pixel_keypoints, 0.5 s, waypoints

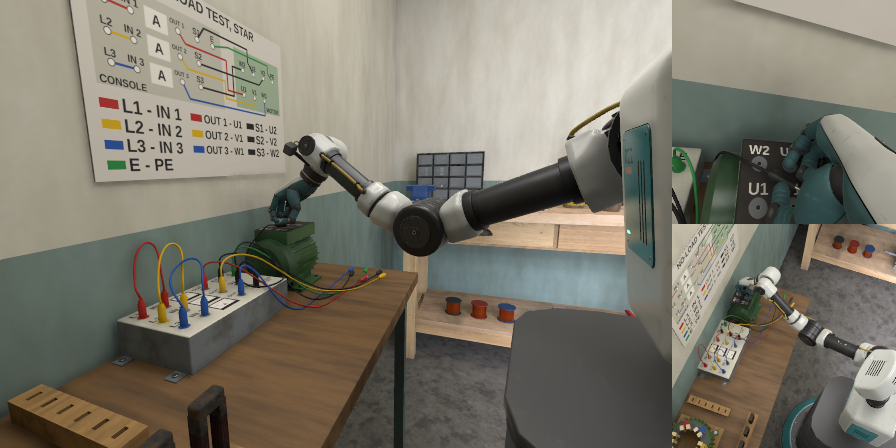R -142 5 853, -21 97 -7, -71 -11 70, 7, tips 17 31 106, 18 63 108, 7 43 73, -10 41 63, -22 40 57. Base. Camera 306, -2 -99 -17

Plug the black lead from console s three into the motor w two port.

R433416434449485495441482499t500500500i500500500m500500500r500499502l501500503
